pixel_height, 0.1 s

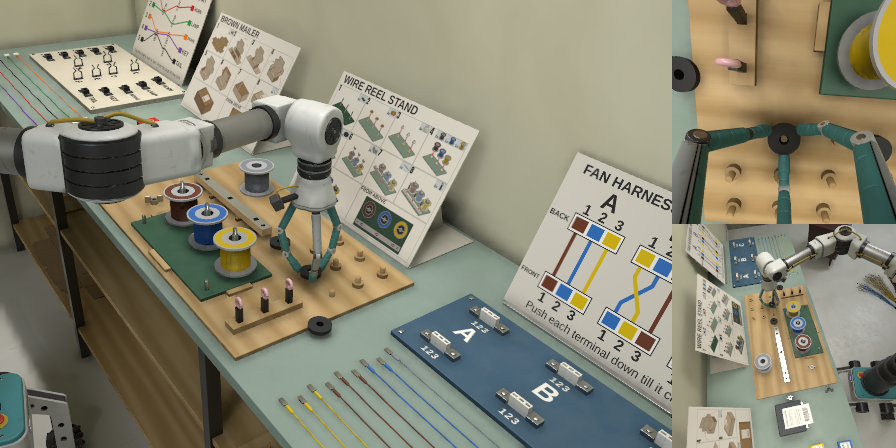R -12 720 1062, 0 100 0, -18 0 98, 36, tips 0 -24 198, 21 12 199, -21 12 199. Base. Camera 747, 2 50 86, 100 -5 0

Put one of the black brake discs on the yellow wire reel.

R309260045500500500485t500509498i485491495m515491496 B500500500
